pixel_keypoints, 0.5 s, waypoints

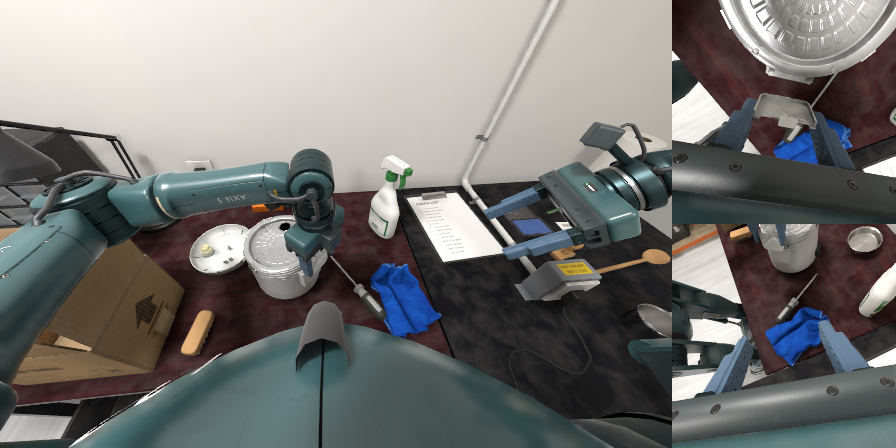R 268 11 360, -71 42 57, 12 -73 68, 74. L -36 73 472, -1 67 74, 60 -59 54, 59. Base. Head -2 47. Camera 579, 0 -68 -74

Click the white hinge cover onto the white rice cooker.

R769453499 L480506544492544529473576544 B500500500
